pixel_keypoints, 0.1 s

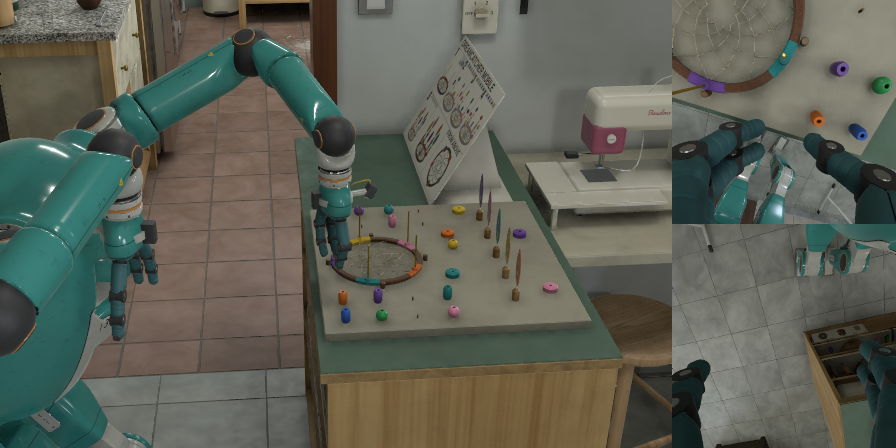R -299 113 1431, 1 88 47, 9 -47 88, 126, tips 0 -75 146, 12 74 147, -12 74 147. L -3 55 1800, 0 89 46, 35 43 -83, 33, tips 0 26 146, 12 -24 147, -12 -24 147. Base. Camera 1826, -1 -88 -47

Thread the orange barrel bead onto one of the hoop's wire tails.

R288506500283655500310575500 L503485490508583490496563490t500500500i500500500m500500500
